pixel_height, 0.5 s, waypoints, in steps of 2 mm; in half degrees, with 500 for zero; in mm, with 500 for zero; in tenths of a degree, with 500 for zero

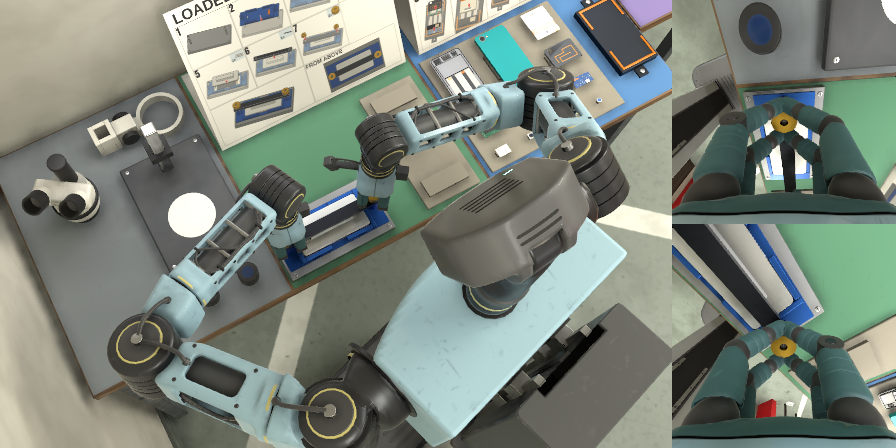R 79 1281 517, 0 100 0, 12 0 99, 0, tips 20 -3 130, 19 3 131, -19 3 131, -19 -3 129. L -81 1281 427, 0 100 0, -41 0 91, 0, tips 20 2 129, 19 -4 130, -19 -3 129, -19 3 129. Base. Camera 2151, 1 94 34, 100 -1 0

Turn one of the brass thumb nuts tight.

R372193435500550500521t499484500i500517499m500517500r500484501 L283239436500550500521t499518502i500485501m500483502r500516502 B500500500
